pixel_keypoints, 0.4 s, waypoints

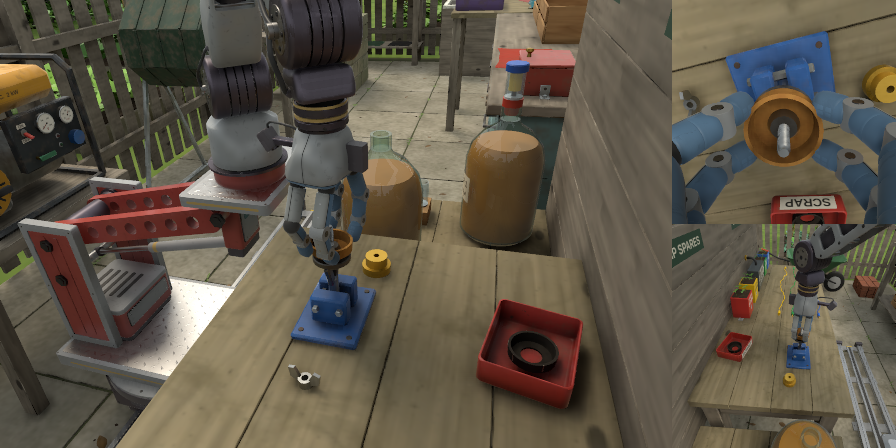R -7 19 598, 6 86 51, 49 -47 73, 36, tips 19 -26 146, 18 26 146, -18 26 146, -18 -27 146. Base. Camera 452, -5 -85 -52

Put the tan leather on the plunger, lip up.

R487392503481543499505507505t500499500i500500500m500501500r500499500 B500500500
